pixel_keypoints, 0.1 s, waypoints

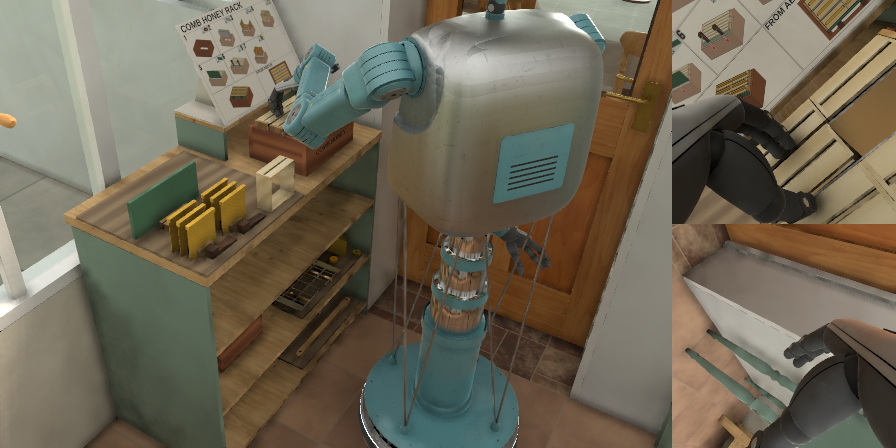R 560 125 1936, 39 87 -30, 75 -11 65, 96, tips 15 -12 123, 21 106 124, 4 106 125. L -136 -315 1955, -5 81 58, 86 33 -39, 49, tips 15 -14 125, 25 -78 126, 7 -79 126. Base. Camera 1822, 3 -81 -58

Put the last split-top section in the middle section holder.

R675509499682569499705559500 L453277500463340499441330501t500502500i500497500m500498500 B500500500
